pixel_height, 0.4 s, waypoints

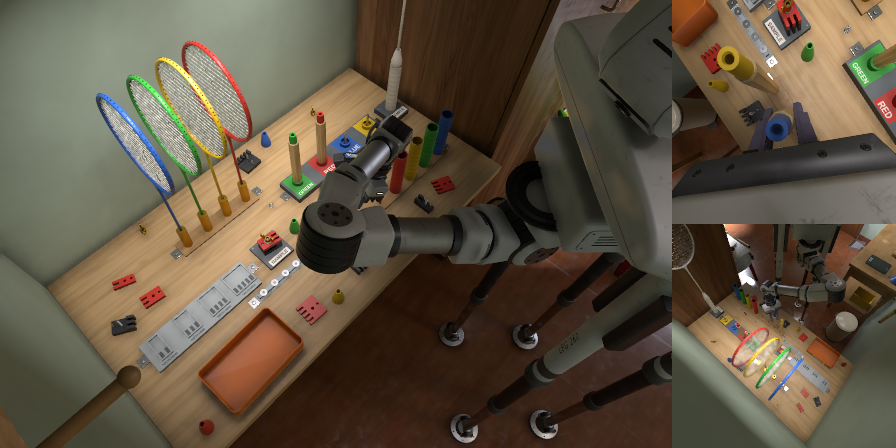R 31 953 634, -40 90 -18, -40 0 91, 26. Base. Camera 1092, 0 85 52, 100 0 0

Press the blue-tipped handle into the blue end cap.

R347203144500500500486 B500500500
